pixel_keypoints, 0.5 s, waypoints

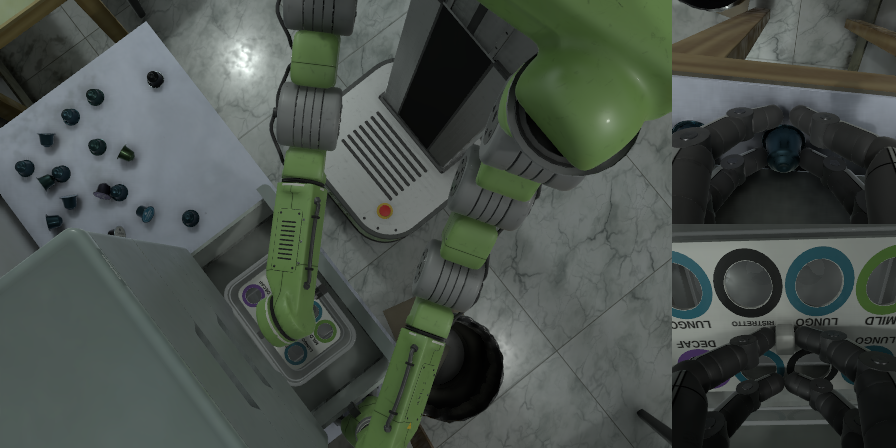R -105 184 1164, -12 17 98, 60 80 -6, 12, tips 18 -13 147, 18 15 147, -18 8 145, -18 -8 145. L 43 357 1201, -13 -6 99, -74 67 -6, 4, tips 18 11 144, 18 -9 143, -18 -18 146, -18 19 146. Base. Camera 1230, 0 -8 -100

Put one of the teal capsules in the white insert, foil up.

R447638500436620501454658499t500483499i500517499m500520501r500480501 L534813497519781498526772497t500500500i500500500m500510497r500489497 B500500500
